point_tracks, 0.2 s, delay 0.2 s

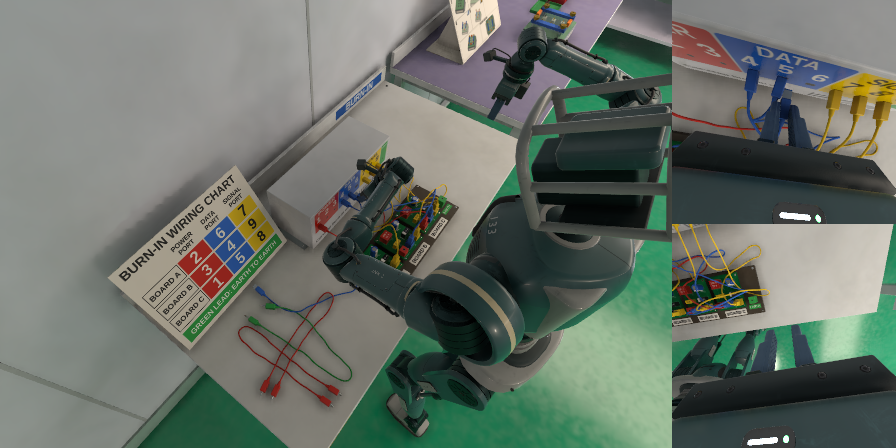R 448 -316 1091, -8 52 85, 54 -69 47, 22. L 87 -87 1212, -40 26 88, 59 -66 46, 13. Base. Camera 1055, 1 -57 -82
0: (513.5, 75.2, 0.989)
1: (490.9, 115.3, 1.081)
2: (496.0, 107.1, 1.101)
10: (381.9, 181.9, 1.107)
11: (365.6, 192.2, 1.220)
12: (359.7, 198.7, 1.205)
base: (0.000, 0.000, 0.000)

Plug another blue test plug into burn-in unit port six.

0: (513.1, 75.2, 0.989)
1: (490.5, 115.3, 1.081)
2: (495.7, 107.0, 1.101)
10: (377.2, 180.4, 1.112)
11: (359.7, 191.9, 1.222)
12: (356.1, 195.9, 1.212)
base: (0.000, 0.000, 0.001)
